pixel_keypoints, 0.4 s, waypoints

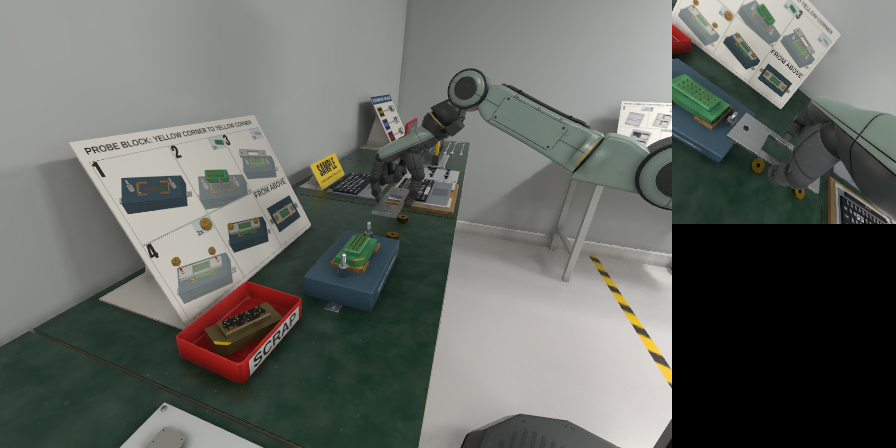R 131 -60 757, -2 91 42, -93 -17 33, 29, tips 20 22 148, 19 87 150, 8 53 78, -13 50 70. Camera 353, 3 -91 -40

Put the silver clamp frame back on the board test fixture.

R545374378548465387533462383t501520496i502482496m500501498r500501497
